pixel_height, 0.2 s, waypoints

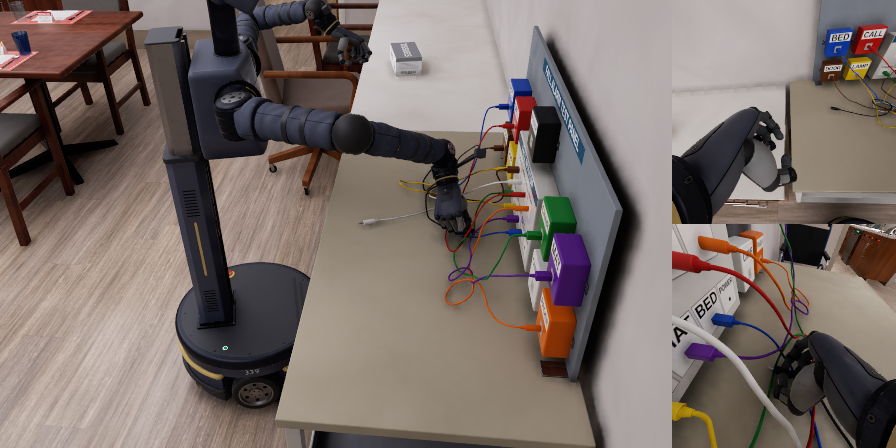R 305 927 1273, 43 89 -15, -34 0 -94, 0, tips 18 34 106, 18 56 108, 6 43 65, -10 41 58, -21 41 53. L 37 716 1933, 10 87 -49, -98 0 -19, 13, tips 17 -27 107, 17 -67 107, 6 -43 74, -10 -40 66, -21 -39 59. Base. Camera 941, -2 57 82, 100 4 0

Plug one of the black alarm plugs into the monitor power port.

R468231020500500500499t502513494i503487492m500501498r500500500l500501498 L355065224500500500499t500500500i500500500m500500500l500501499 B500500500
